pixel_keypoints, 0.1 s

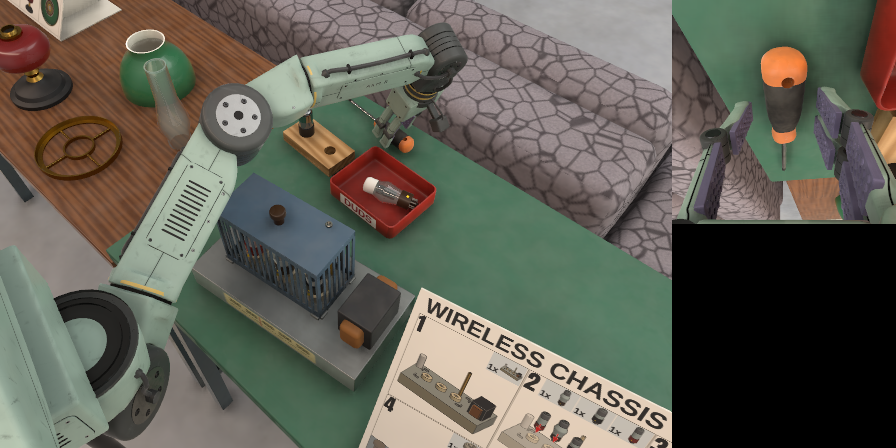R 119 -193 1123, -19 33 92, -80 49 -35, 55. Base. Camera 833, -2 -59 -81

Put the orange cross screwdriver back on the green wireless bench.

R580288470575327474544353471 B500500500
